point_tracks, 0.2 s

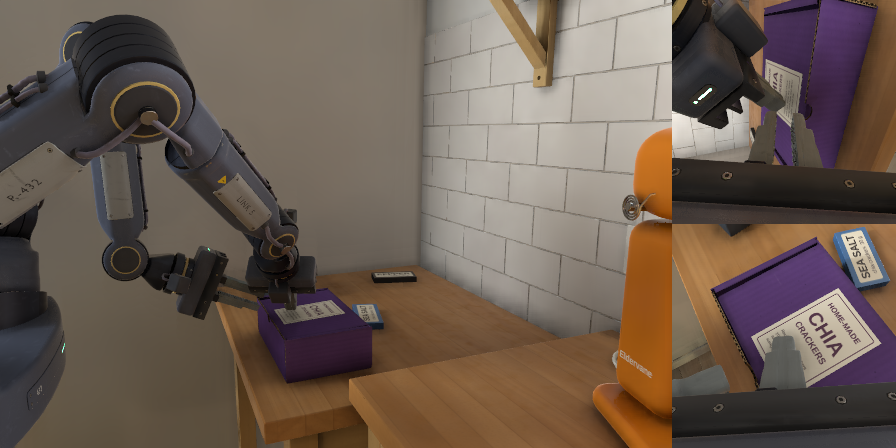R -82 142 905, 7 61 79, 100 0 -9, 0. L -144 132 880, 86 35 38, -39 92 3, 14. Base. Camera 403, -1 -98 -19
0: (279.1, 265.8, 0.810)
1: (284.2, 301.2, 0.906)
2: (295.1, 301.4, 0.904)
10: (187.4, 276.7, 0.835)
11: (249.6, 306.4, 0.881)
12: (257.0, 288.8, 0.880)
base: (0.000, 0.000, 0.000)

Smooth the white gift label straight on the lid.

0: (276.9, 271.9, 0.810)
1: (282.1, 306.7, 0.906)
2: (293.0, 306.9, 0.904)
10: (187.7, 276.9, 0.835)
11: (249.9, 306.6, 0.881)
12: (257.3, 289.0, 0.880)
